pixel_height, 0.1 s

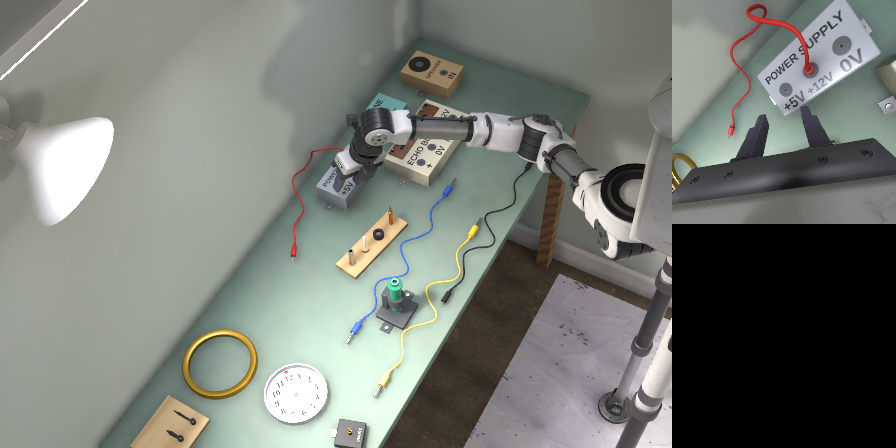R -130 1579 1264, -36 93 9, 80 26 54, 45. Base. Camera 1669, -8 81 59, 100 10 0

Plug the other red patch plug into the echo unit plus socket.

R338189085476517494500
